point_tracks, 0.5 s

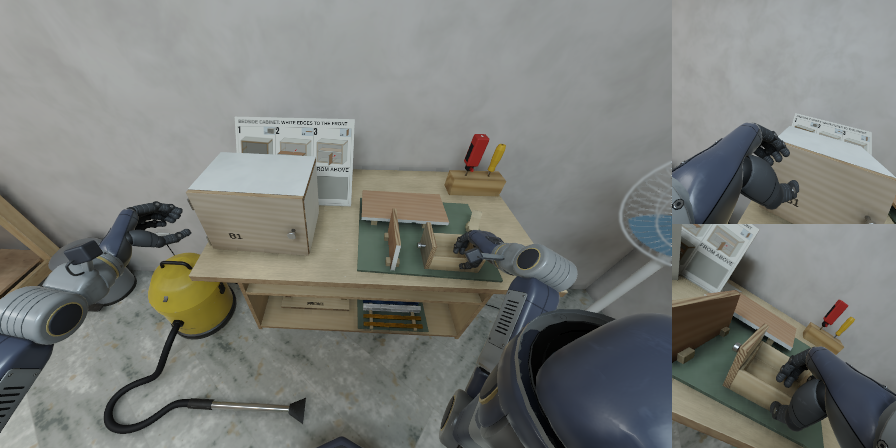R 337 90 682, -12 53 84, 9 -84 54, 28, tips 15 25 124, 24 68 125, 6 68 125, -10 40 66, -21 39 60. L -328 -3 532, 57 -12 81, 53 81 -26, 36, tips 15 -21 124, 21 -72 125, 4 -72 125, -12 -73 122, -27 -75 109. Base. Head -20 43. Camera 598, 0 -73 -68
0: (488.5, 234.6, 0.581)
1: (462.3, 264.9, 0.669)
2: (459.1, 248.7, 0.695)
3: (0.015, 0.025, 0.124)
4: (0.024, 0.068, 0.125)
5: (0.006, 0.068, 0.125)
6: (-0.010, 0.040, 0.066)
7: (-0.021, 0.039, 0.060)
10: (102.7, 229.6, 0.434)
11: (183.0, 232.6, 0.525)
12: (173.1, 211.1, 0.539)
13: (0.015, -0.021, 0.124)
14: (0.021, -0.072, 0.125)
15: (0.004, -0.072, 0.125)
16: (-0.012, -0.073, 0.122)
17: (-0.027, -0.075, 0.109)
base: (0.000, 0.000, 0.000)
head: (-0.349, 0.749)

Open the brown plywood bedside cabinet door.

0: (485.6, 238.7, 0.593)
1: (460.2, 267.7, 0.681)
2: (457.3, 252.1, 0.706)
3: (0.015, 0.028, 0.124)
4: (0.024, 0.066, 0.125)
5: (0.006, 0.066, 0.125)
6: (-0.010, 0.041, 0.066)
10: (102.7, 229.6, 0.434)
11: (183.0, 232.6, 0.525)
12: (173.2, 211.1, 0.539)
16: (-0.012, -0.072, 0.122)
